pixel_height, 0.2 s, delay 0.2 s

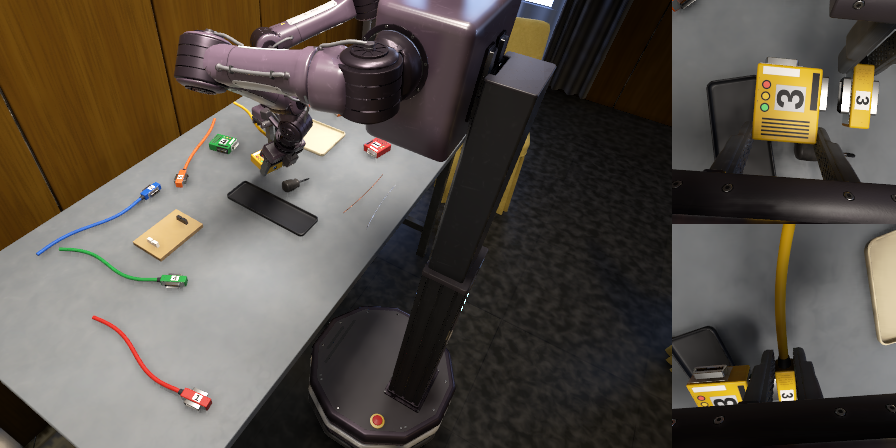R -133 821 1133, 4 100 -4, 73 0 69, 18. L -127 832 1027, -32 89 33, 73 1 69, 59. Base. Camera 930, 4 71 70, 100 -6 0

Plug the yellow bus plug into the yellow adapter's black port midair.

R274140109500500500482 L273165099500500500490 B500500500
